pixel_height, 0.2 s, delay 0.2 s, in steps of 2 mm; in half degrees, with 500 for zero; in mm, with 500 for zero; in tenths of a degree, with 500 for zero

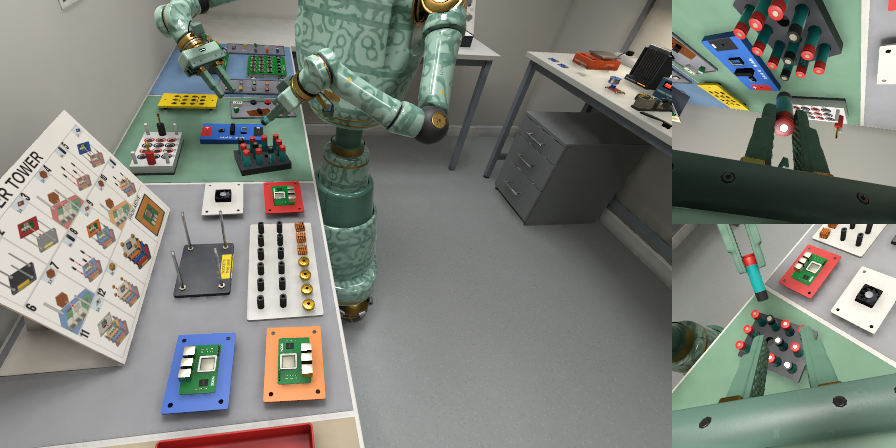R -263 406 988, 64 67 -38, -55 6 -83, 32. L -126 437 938, -58 72 38, -42 13 -90, 17. Base. Camera 1488, 6 65 76, 100 -9 0

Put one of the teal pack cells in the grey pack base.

R245097543472501455500 L281111538530499550494 B500500500
